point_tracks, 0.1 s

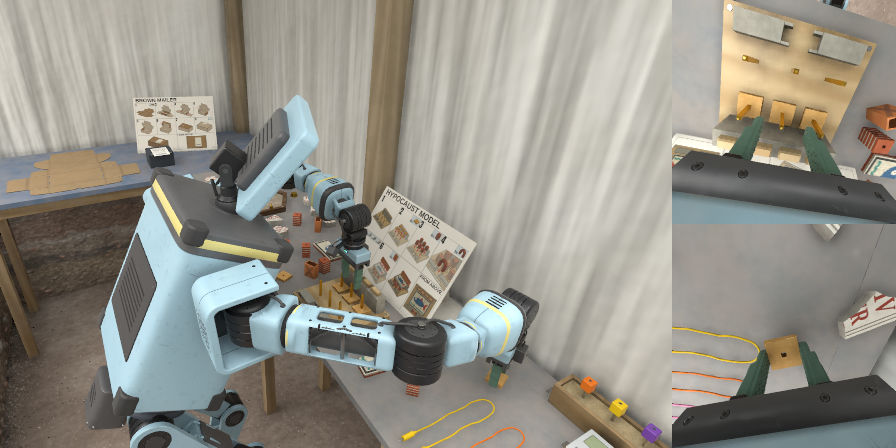R 394 369 1100, -4 88 48, 61 -36 71, 41. L 46 165 1351, -3 88 48, -50 -43 75, 56. Base. Camera 1738, 4 -88 -48
0: (507.3, 337.0, 1.043)
1: (491.9, 381.9, 1.078)
2: (501.0, 367.0, 1.122)
10: (352.3, 244.0, 1.293)
11: (343.7, 271.8, 1.379)
12: (357.1, 284.9, 1.323)
base: (0.000, 0.000, 0.000)

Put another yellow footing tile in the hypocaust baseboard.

0: (508.7, 335.2, 1.024)
1: (491.0, 378.8, 1.066)
2: (503.8, 368.0, 1.097)
10: (347.7, 232.9, 1.304)
11: (338.6, 261.3, 1.389)
12: (353.0, 273.5, 1.335)
